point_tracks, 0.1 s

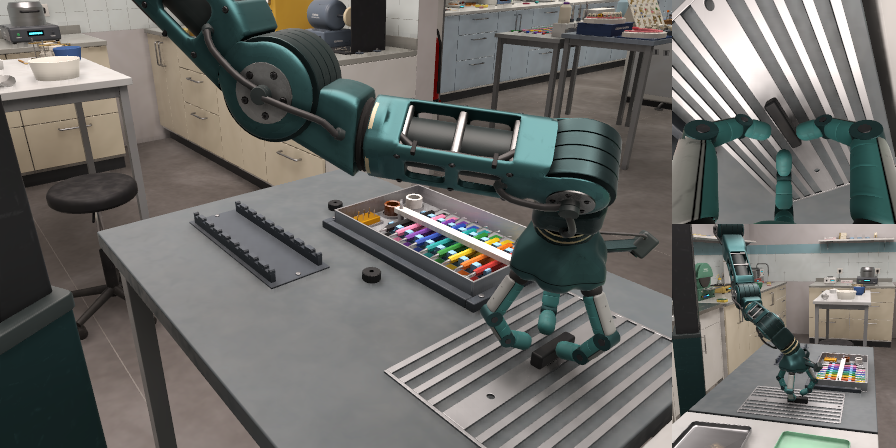R 230 135 618, 1 91 42, -40 39 -83, 32, tips 0 -25 136, 21 12 136, -21 12 136. Base. Camera 402, -2 -91 -42
0: (558.9, 248.6, 0.567)
1: (544.2, 331.9, 0.639)
2: (540.1, 358.7, 0.596)
3: (0.000, -0.025, 0.136)
4: (0.021, 0.012, 0.136)
5: (-0.021, 0.012, 0.136)
base: (0.000, 0.000, 0.000)

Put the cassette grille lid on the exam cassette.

0: (557.2, 258.3, 0.572)
1: (543.0, 339.9, 0.644)
2: (538.8, 367.2, 0.601)
3: (0.000, -0.024, 0.136)
4: (0.021, 0.013, 0.136)
